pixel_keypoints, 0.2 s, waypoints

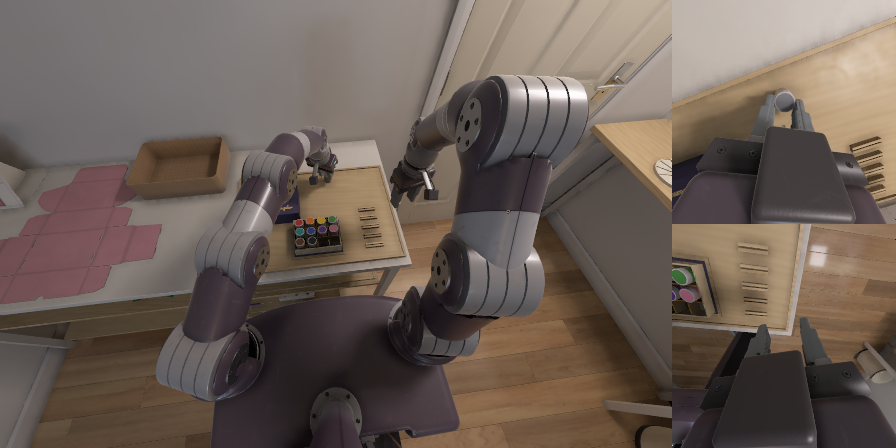R 191 -71 702, -1 51 86, 92 -34 21, 44. L -36 -188 910, 12 24 96, 92 34 -20, 27. Base. Camera 746, 0 -51 -86

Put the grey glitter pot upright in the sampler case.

R577418501 L483396488494423491485419488 B500500500
